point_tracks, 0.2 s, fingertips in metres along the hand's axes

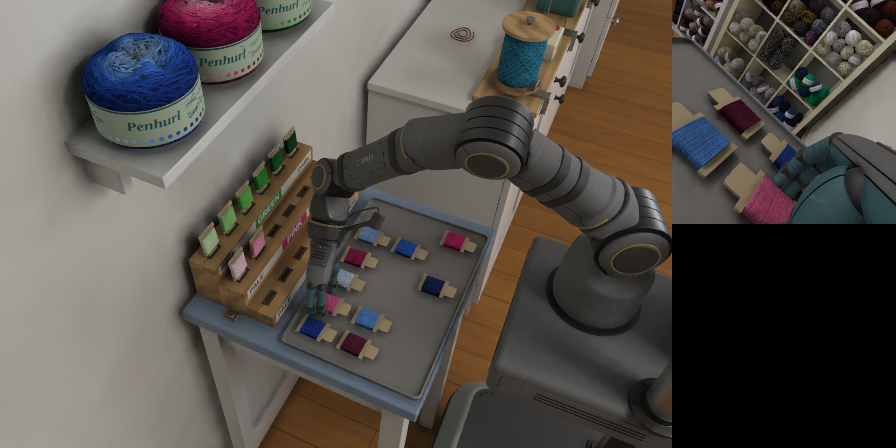R -16 133 1105, 9 73 68, -41 65 -64, 32, tips 13 17 105, 18 61 105, 4 62 105. Base. Camera 922, 0 -68 -74
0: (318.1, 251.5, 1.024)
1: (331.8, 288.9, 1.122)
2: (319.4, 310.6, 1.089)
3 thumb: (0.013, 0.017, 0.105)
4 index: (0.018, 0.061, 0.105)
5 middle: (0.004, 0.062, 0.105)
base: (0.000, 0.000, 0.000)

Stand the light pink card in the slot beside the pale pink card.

0: (319.5, 252.1, 1.022)
1: (329.6, 292.3, 1.116)
2: (321.3, 306.9, 1.094)
3 thumb: (0.014, 0.033, 0.101)
4 index: (0.017, 0.051, 0.103)
5 middle: (0.004, 0.057, 0.104)
